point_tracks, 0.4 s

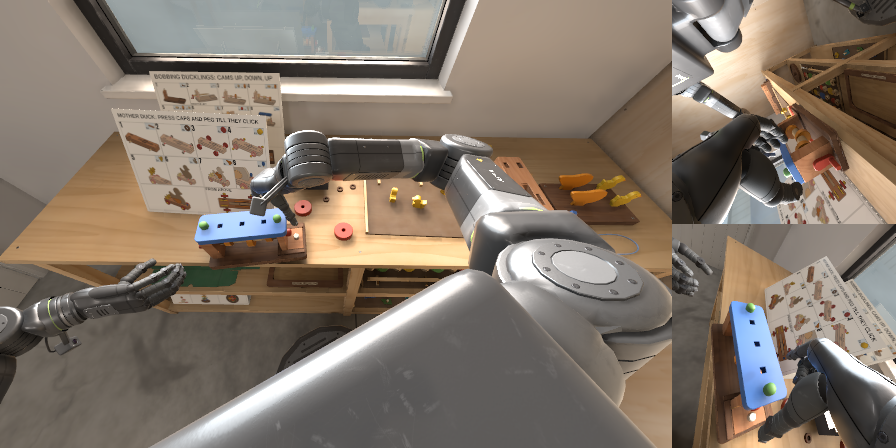R -148 -34 538, -5 54 84, -84 -48 27, 71, tips 15 -12 123, 15 104 124, 6 44 75, -10 40 66, -21 39 59. L -391 104 512, 25 -59 76, -95 -31 7, 59, tips 15 -10 124, 22 -84 125, 4 -84 125, -12 -85 122, -27 -86 109. Base. Head -27 55. Camera 602, 1 -55 -83
0: (262.0, 172.2, 0.437)
1: (288.3, 217.8, 0.526)
2: (259.3, 200.2, 0.550)
3: (0.015, -0.012, 0.123)
4: (0.015, 0.104, 0.124)
5: (0.006, 0.044, 0.075)
6: (-0.010, 0.040, 0.066)
7: (-0.021, 0.039, 0.059)
10: (110.4, 316.6, 0.420)
11: (148.5, 263.1, 0.515)
12: (179.4, 274.3, 0.509)
13: (0.015, -0.010, 0.124)
14: (0.022, -0.084, 0.125)
15: (0.004, -0.084, 0.125)
16: (-0.012, -0.085, 0.122)
17: (-0.027, -0.086, 0.109)
base: (0.000, 0.000, 0.000)
head: (-0.475, 0.968)

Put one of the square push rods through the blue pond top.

0: (271.1, 167.5, 0.441)
1: (292.6, 211.7, 0.532)
2: (269.3, 197.9, 0.552)
3: (0.015, 0.001, 0.124)
4: (0.015, 0.091, 0.126)
5: (0.007, 0.044, 0.075)
6: (-0.010, 0.041, 0.065)
7: (-0.022, 0.039, 0.060)
10: (110.4, 316.5, 0.421)
11: (148.4, 263.0, 0.515)
12: (179.4, 274.3, 0.509)
13: (0.015, -0.010, 0.125)
14: (0.021, -0.084, 0.125)
head: (-0.476, 0.967)
